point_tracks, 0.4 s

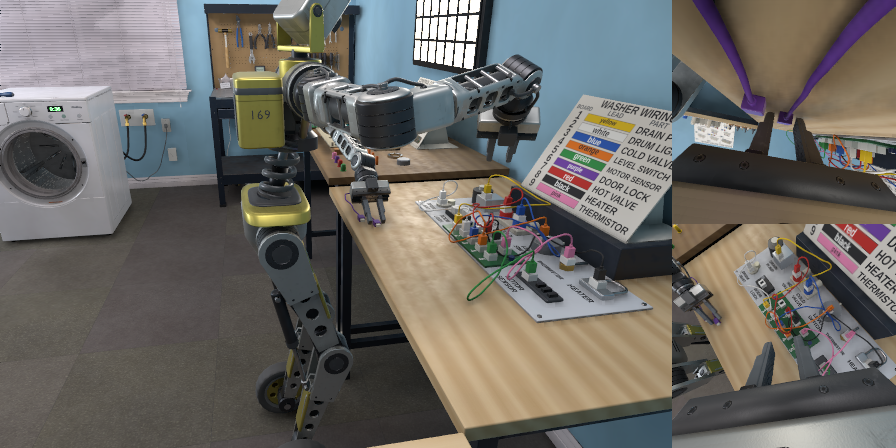R 348 -147 991, 13 53 84, 97 9 -21, 28. L 115 -14 1325, 15 84 -52, 98 -7 17, 28. Base. Camera 515, 0 -92 -39
0: (508.7, 113.0, 0.891)
1: (486.7, 153.4, 0.996)
2: (510.3, 154.7, 0.986)
10: (367.3, 184.5, 1.388)
11: (383.4, 217.5, 1.330)
12: (367.1, 218.6, 1.321)
base: (0.000, 0.000, 0.000)

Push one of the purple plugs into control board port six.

0: (508.6, 112.9, 0.891)
1: (486.6, 153.4, 0.996)
2: (510.2, 154.6, 0.986)
10: (367.3, 184.4, 1.388)
11: (378.5, 217.8, 1.327)
12: (371.7, 218.3, 1.324)
